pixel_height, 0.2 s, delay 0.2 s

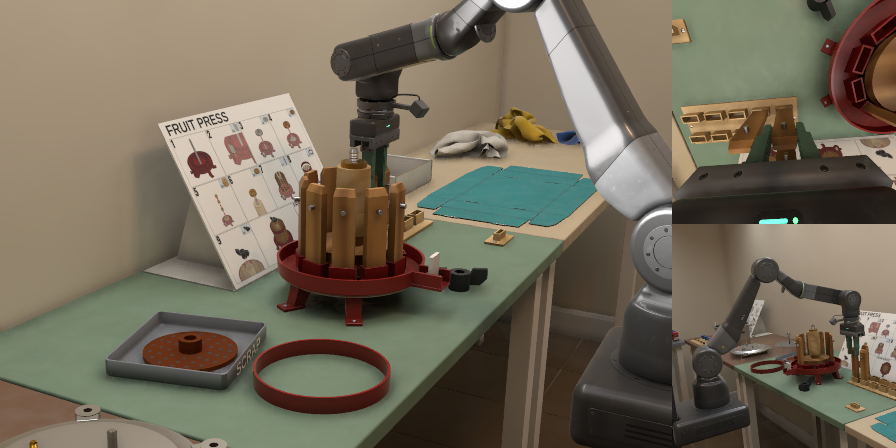R 78 401 1641, 0 100 0, -47 0 -88, 33. Base. Camera 542, 1 28 96, 100 -2 0

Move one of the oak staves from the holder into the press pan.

R373177150500500500467 B500500500
